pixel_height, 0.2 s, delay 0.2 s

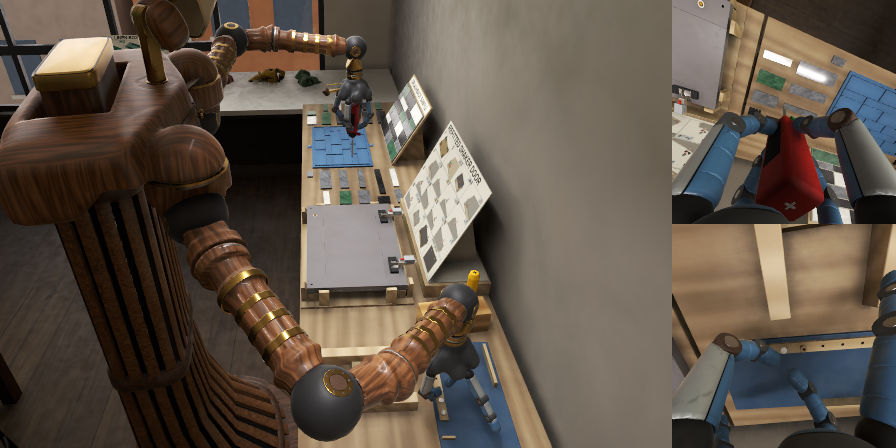R 247 1036 797, -1 100 0, 76 0 65, 20, tips 0 -20 163, 146 0 157, 0 20 163, -146 0 157. L 59 806 1814, -1 100 1, -93 -1 38, 35, tips 0 30 176, 26 -1 176, -2 -25 176, -29 1 176. Base. Camera 1097, 0 57 82, 100 1 0

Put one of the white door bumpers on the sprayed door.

R441391052500500500501t500500500i501500499m500501500r500500500 L352123291500500500485t500478488i467500479m500529482r533500479 B500500500
